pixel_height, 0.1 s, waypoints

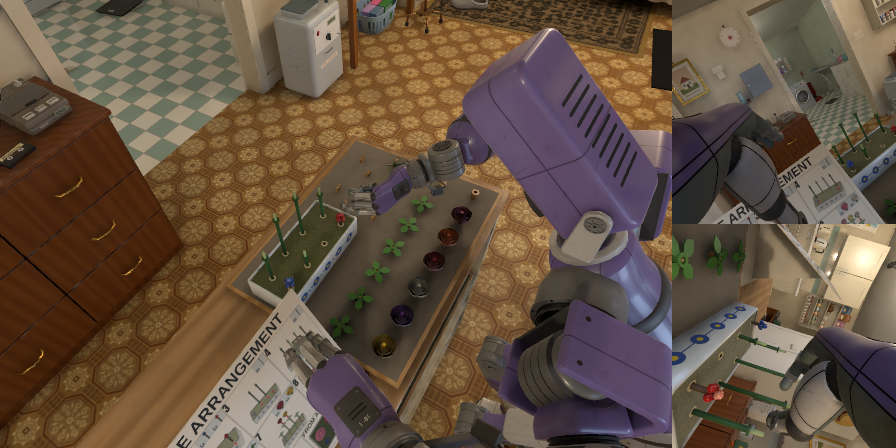R -18 732 647, -88 33 34, -38 -7 -92, 15, tips 15 26 124, 15 68 125, 7 43 73, -10 40 66. L -35 557 191, -23 88 42, 60 47 -65, 96, tips 15 12 123, 21 -106 124, 4 -106 125, -13 -107 122. Base. Camera 909, -5 78 62, 100 7 0

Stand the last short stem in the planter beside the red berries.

R370180167489508465501t500499500i500501500m500500501r500500500 L337376353 B500500500
